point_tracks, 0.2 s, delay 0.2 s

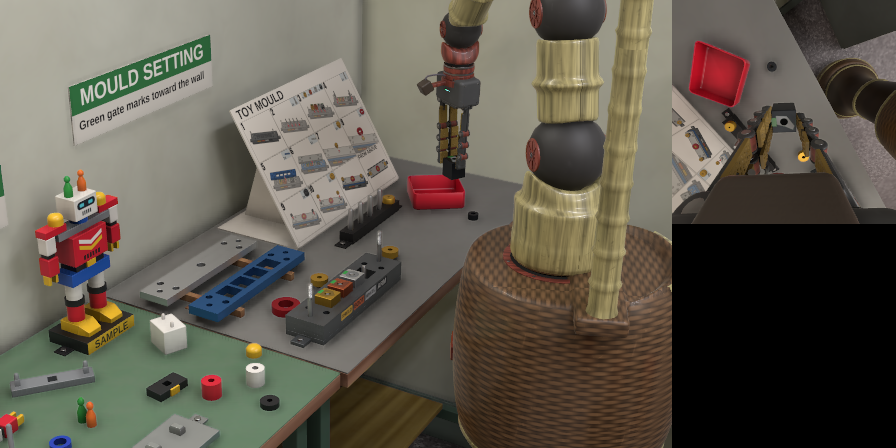R 252 -145 2348, 0 90 43, 49 37 -79, 35. Base. Camera 1017, 0 -91 -42
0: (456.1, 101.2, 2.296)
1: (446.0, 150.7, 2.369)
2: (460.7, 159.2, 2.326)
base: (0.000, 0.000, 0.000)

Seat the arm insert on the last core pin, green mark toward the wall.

0: (430.3, 105.4, 2.209)
1: (420.3, 158.1, 2.275)
2: (435.7, 164.6, 2.242)
